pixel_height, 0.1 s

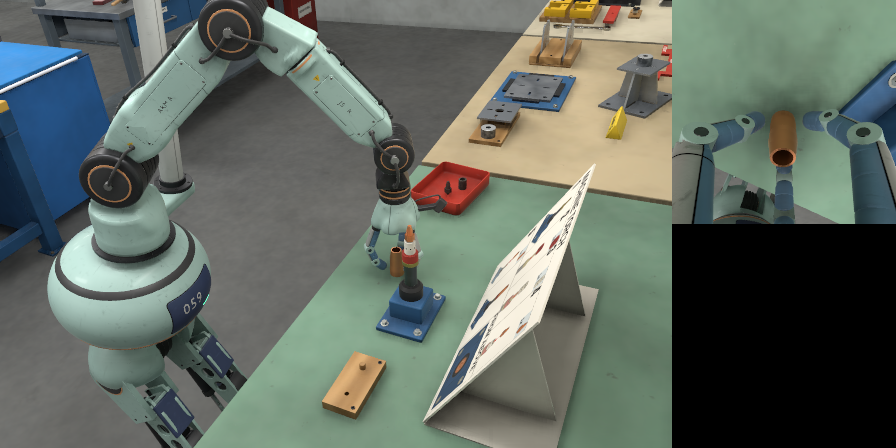R 58 771 1014, 0 100 0, -34 0 -94, 43, tips 0 -30 146, 26 15 146, -25 15 146. Base. Camera 803, -5 55 83, 100 9 0

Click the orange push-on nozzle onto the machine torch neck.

R396263022500500500501t500500500i500500500m499501500
